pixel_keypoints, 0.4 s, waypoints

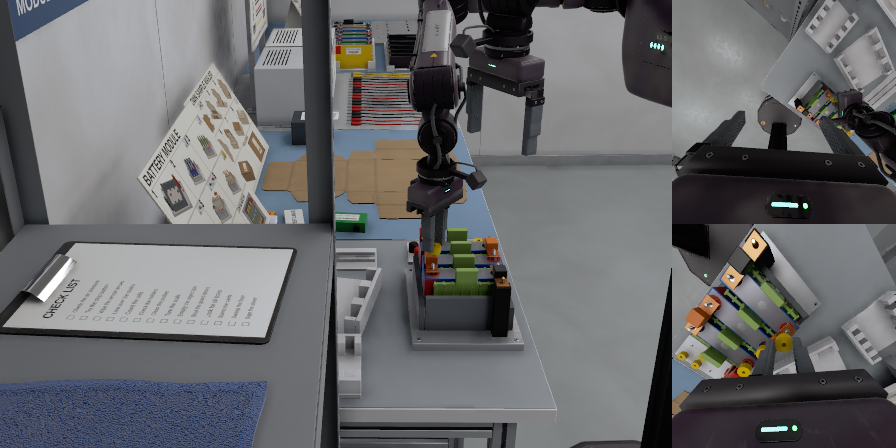R 177 32 1471, 2 90 43, -65 34 -68, 25. L 242 -131 1191, 2 91 42, -51 -35 78, 110. Base. Camera 829, -2 -91 -42

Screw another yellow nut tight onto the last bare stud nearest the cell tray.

R597440500601527498590537502 L668244501 B500500500
